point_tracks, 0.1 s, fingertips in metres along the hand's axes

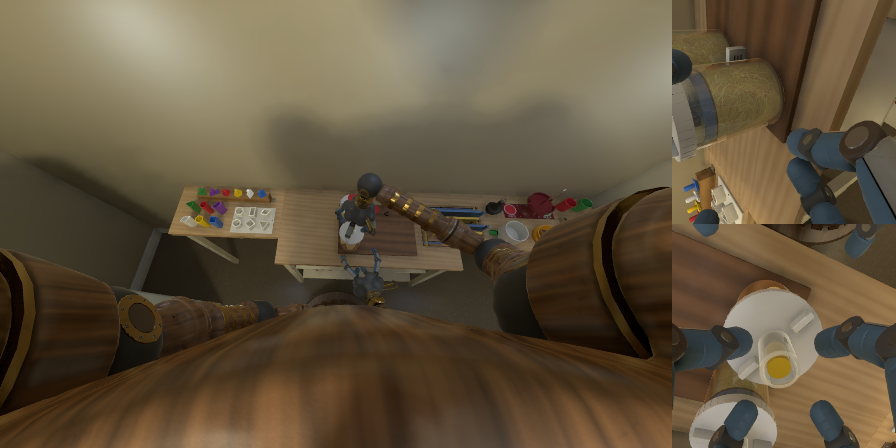R 74 4 968, -12 45 88, -91 -41 9, 72, tips 0 -46 179, 45 0 179, 0 45 178, -45 0 179. L 112 202 1029, -17 -43 89, 79 47 38, 97, tips 0 17 179, 100 0 179, 0 -100 179, -17 0 179. Camera 1130, 0 -40 -92
0: (357.9, 210.0, 0.862)
1: (361.8, 228.5, 0.964)
2: (342.4, 219.7, 0.972)
3 thumb: (0.000, -0.046, 0.179)
4 index: (0.045, 0.000, 0.179)
5 middle: (0.000, 0.045, 0.178)
6 ring: (-0.045, 0.000, 0.179)
10: (367.1, 284.5, 0.922)
11: (368.7, 271.9, 1.051)
12: (349.5, 261.7, 1.006)
13 thumb: (0.000, 0.017, 0.179)
14 index: (0.100, 0.000, 0.179)
15 middle: (0.000, -0.100, 0.179)
16 ring: (-0.017, 0.000, 0.179)

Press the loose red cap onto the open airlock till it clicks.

0: (357.9, 210.0, 0.862)
1: (362.5, 228.8, 0.964)
2: (341.7, 219.4, 0.972)
3 thumb: (0.000, -0.049, 0.179)
4 index: (0.049, 0.000, 0.179)
5 middle: (0.000, 0.049, 0.178)
6 ring: (-0.049, 0.000, 0.179)
10: (367.1, 284.5, 0.922)
11: (368.6, 271.9, 1.051)
12: (349.5, 261.7, 1.006)
15 middle: (0.000, -0.101, 0.178)
